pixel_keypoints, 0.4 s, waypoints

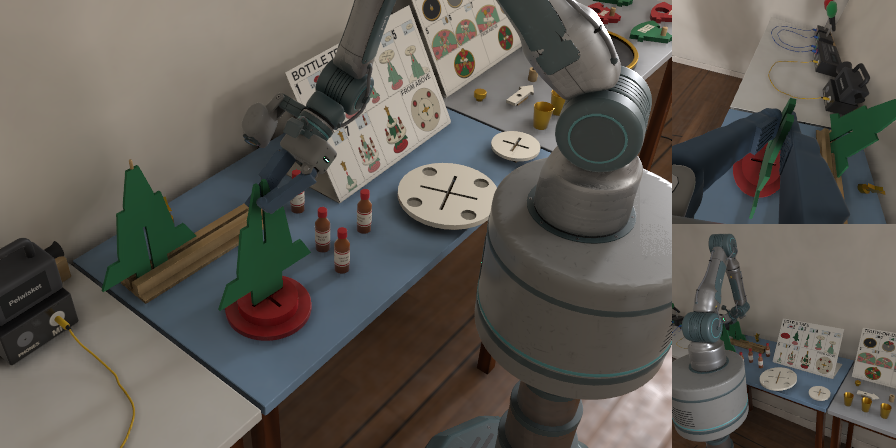R -131 -32 1313, -59 81 -8, -70 -46 54, 5. Base. Camera 1074, 0 -76 -65

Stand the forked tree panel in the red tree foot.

R463388503424478504417469502 B500499500
